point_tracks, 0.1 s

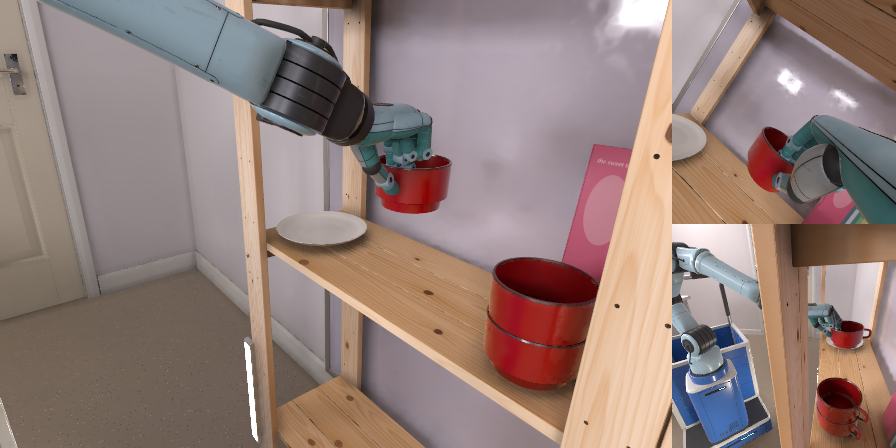R 87 -64 659, 31 69 66, 55 -69 47, 1, tips 18 47 148, 28 65 149, 8 66 149, -12 51 67, -26 49 61. Camera 381, 0 -93 -36
0: (373.4, 110.1, 0.581)
1: (390.1, 184.1, 0.655)
2: (397.1, 174.9, 0.664)
3: (0.018, 0.047, 0.148)
4: (0.028, 0.065, 0.149)
5: (0.008, 0.066, 0.149)
6: (-0.012, 0.051, 0.067)
7: (-0.026, 0.049, 0.061)

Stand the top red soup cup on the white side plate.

0: (351.3, 111.7, 0.635)
1: (364.0, 177.9, 0.716)
2: (368.7, 169.6, 0.726)
3: (0.021, 0.067, 0.140)
4: (0.026, 0.055, 0.145)
5: (0.006, 0.055, 0.143)
6: (-0.012, 0.052, 0.066)
7: (-0.025, 0.049, 0.062)
